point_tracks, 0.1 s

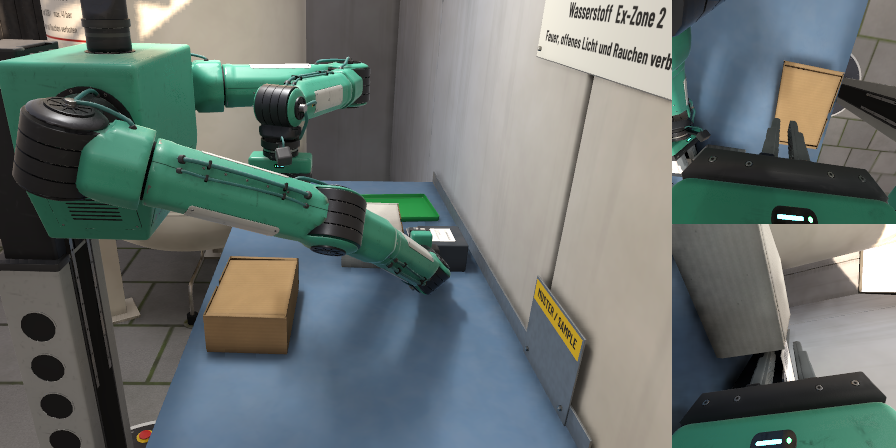R 189 35 1354, -4 -34 94, 4 -94 -34, 27. L -103 -14 1023, -2 92 39, -100 -3 2, 12. Base. Camera 647, 2 -92 -40
0: (419.8, 256.1, 1.241)
1: (409.8, 245.7, 1.362)
2: (411.4, 228.1, 1.346)
10: (279.7, 154.1, 0.976)
11: (272.3, 215.4, 1.023)
12: (289.4, 216.0, 1.022)
base: (0.000, 0.000, 0.000)

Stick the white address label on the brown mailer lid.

0: (419.4, 255.4, 1.244)
1: (409.7, 245.2, 1.365)
2: (411.3, 227.7, 1.349)
10: (279.7, 154.2, 0.976)
11: (272.3, 215.5, 1.023)
12: (289.4, 216.0, 1.022)
